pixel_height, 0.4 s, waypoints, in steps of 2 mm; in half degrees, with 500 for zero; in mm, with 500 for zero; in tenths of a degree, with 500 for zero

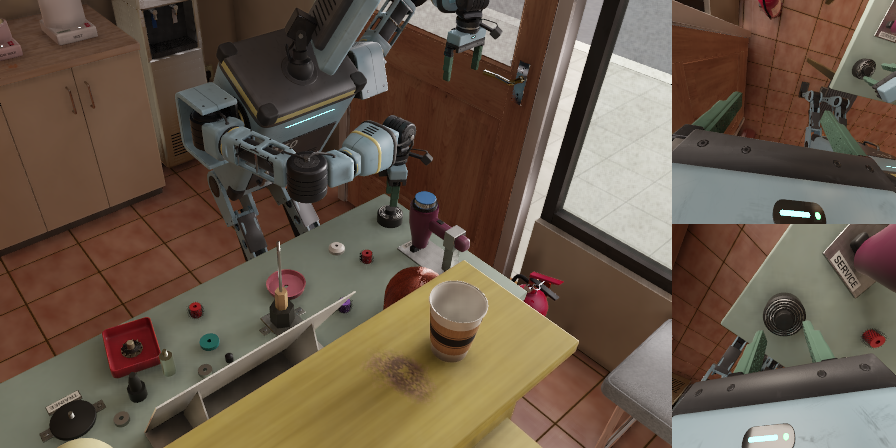R 174 1013 1373, -1 100 -1, 10 0 -100, 52. L 370 744 1615, 0 100 0, -77 0 -64, 110. Base. Camera 1900, 1 63 78, 100 -2 0

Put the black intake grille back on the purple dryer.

R391196442500500500497 L460070578 B500500500
